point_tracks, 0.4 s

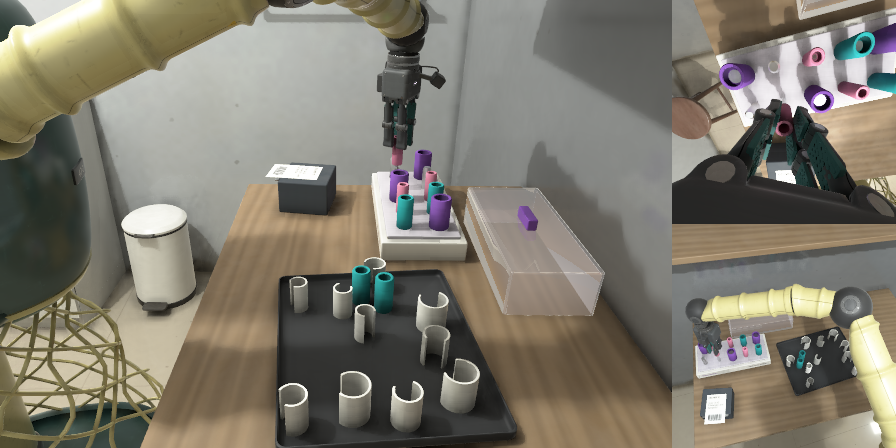R 132 -183 1118, -1 88 47, -50 40 -77, 19. Base. Camera 526, 0 -88 -47
0: (401.1, 79.4, 1.062)
1: (401.0, 134.1, 1.133)
2: (393.5, 139.2, 1.103)
base: (0.000, 0.000, 0.000)

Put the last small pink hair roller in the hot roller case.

0: (400.8, 81.7, 1.065)
1: (399.9, 136.7, 1.133)
2: (394.2, 140.6, 1.110)
